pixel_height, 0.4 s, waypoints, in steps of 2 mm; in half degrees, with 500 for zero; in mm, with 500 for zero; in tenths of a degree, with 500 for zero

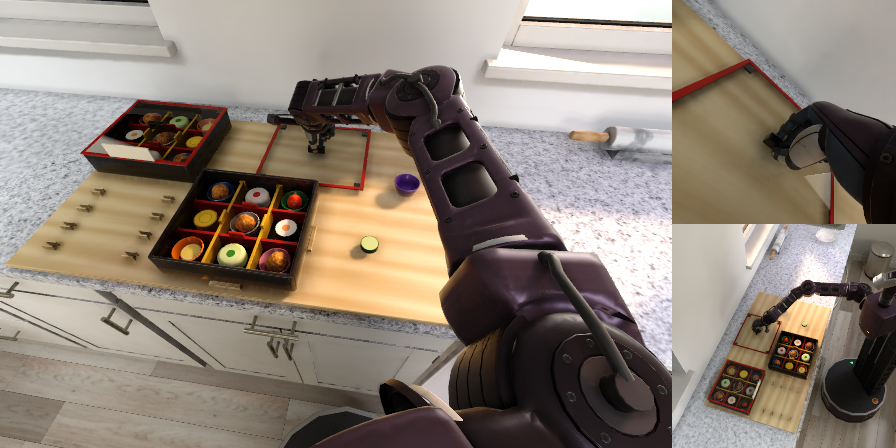R -51 473 617, 0 100 0, 14 0 99, 8, tips 13 32 103, 19 53 104, 3 53 104, -8 34 56, -18 33 50. Base. Camera 1419, 0 79 62, 100 0 0

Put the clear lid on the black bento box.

R314133493500500500492t500511496i500495499m500495498r500500500l500500500 B500500500
